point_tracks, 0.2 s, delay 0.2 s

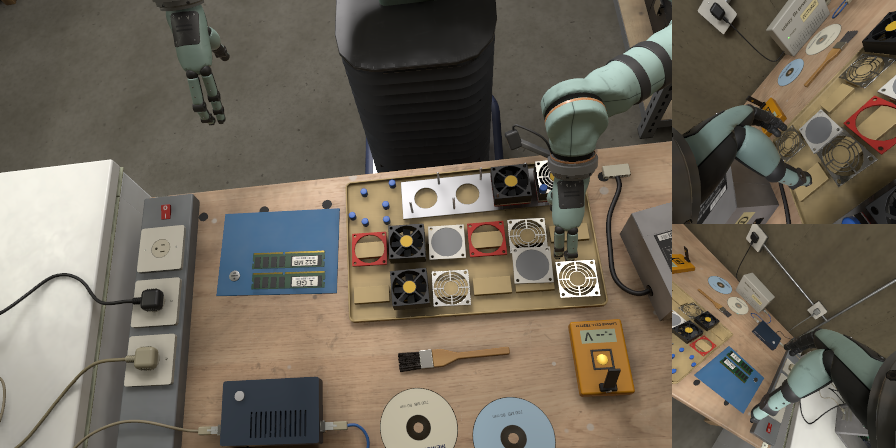R -155 -185 838, 20 38 90, -3 92 -38, 81, tips 13 -10 103, 18 89 104, 3 90 105. L 340 10 961, 19 39 90, -1 -92 39, 65, tips 12 0 104, 18 -78 106, 4 -78 105. Camera 1900, -20 -38 -90
0: (181.5, 24.8, 0.729)
1: (223.0, 53.5, 0.857)
2: (215.2, 116.9, 0.818)
3: (0.013, -0.010, 0.103)
4: (0.018, 0.089, 0.104)
5: (0.003, 0.090, 0.105)
10: (568.1, 196.0, 0.852)
11: (553.0, 204.0, 0.977)
12: (561.1, 255.3, 0.944)
13: (0.012, 0.000, 0.104)
14: (0.018, -0.078, 0.106)
15: (0.004, -0.078, 0.105)

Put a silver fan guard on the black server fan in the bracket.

0: (181.2, 24.4, 0.729)
1: (222.8, 53.3, 0.857)
2: (214.9, 116.5, 0.819)
10: (593.1, 240.0, 0.852)
11: (575.6, 243.2, 0.977)
12: (584.6, 295.9, 0.942)
14: (0.018, -0.077, 0.106)
